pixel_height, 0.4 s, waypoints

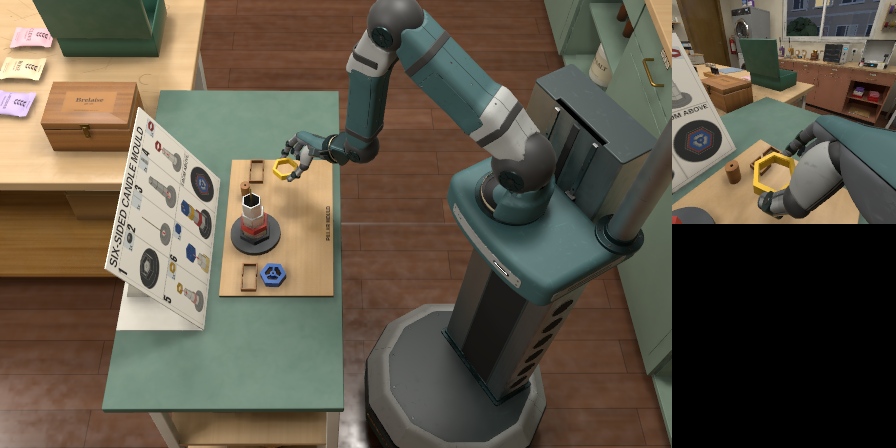R -94 1308 1073, -60 78 -19, -30 0 95, 32, tips 15 14 124, 14 77 125, 6 44 64. Base. Camera 1418, 1 82 57, 100 -2 0

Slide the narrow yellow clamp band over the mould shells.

R270163193500484500485t500510499i501490499m500501498 B500500500
